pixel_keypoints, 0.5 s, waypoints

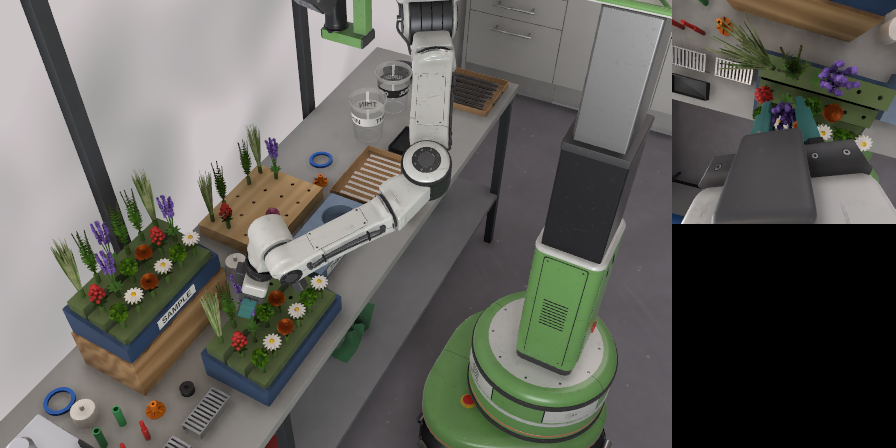R -191 174 1584, -29 66 70, 10 -70 71, 32. Base. Camera 2192, -5 -71 -70

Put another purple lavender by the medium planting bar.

R422575504409637506413613503 B500500500
